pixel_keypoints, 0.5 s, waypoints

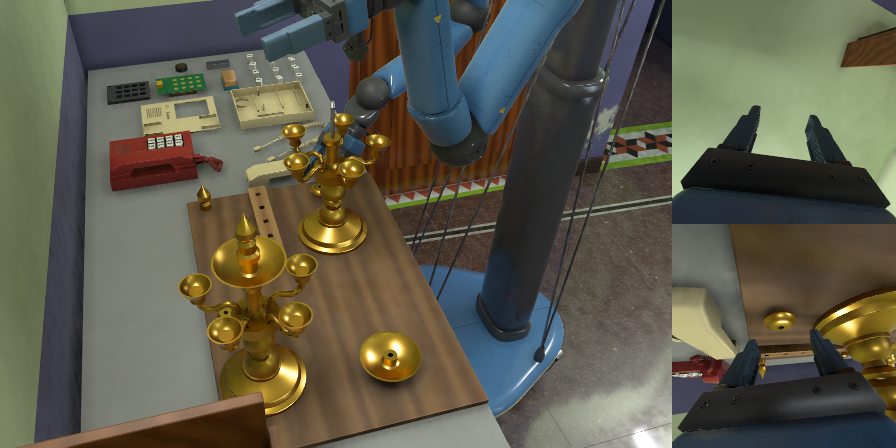R -39 -105 1473, -54 82 21, 58 54 -60, 70. L -89 -223 760, -85 46 -26, 51 57 -64, 64. Base. Camera 955, 0 -75 -66

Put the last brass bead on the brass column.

R510374509471426509493454509 L509161500 B500500500
